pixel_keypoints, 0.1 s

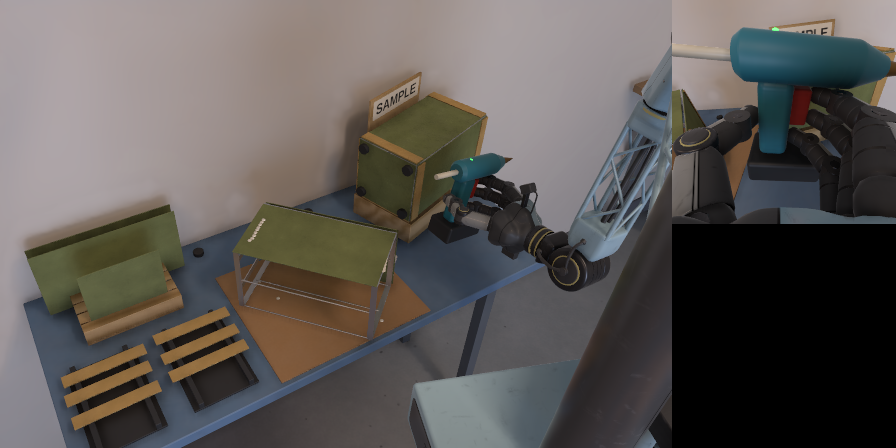R 275 -56 1278, -59 -47 66, 80 -24 55, 54, tips 0 -41 176, 30 37 178, 0 36 178, -30 14 178. Base. Camera 986, 3 -76 -65

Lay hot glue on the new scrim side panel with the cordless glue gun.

R662530518616488530638480515t500510498i500494499m500496499r500489496 B500500500
